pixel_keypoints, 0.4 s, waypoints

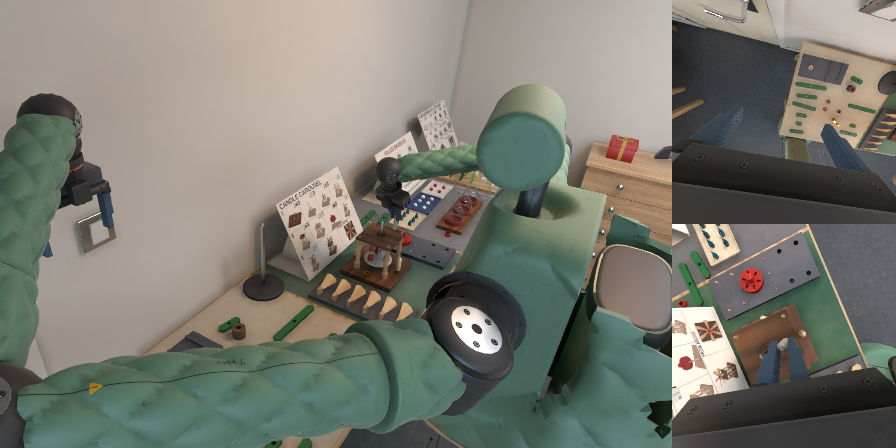R 208 -29 1664, 19 67 72, 74 38 -55, 12. L -462 19 858, -6 86 50, 52 -40 76, 110. Base. Camera 1051, 6 -86 -50

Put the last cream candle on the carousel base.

R534462469534497471539500476 L228423499275493499208538499 B500500500
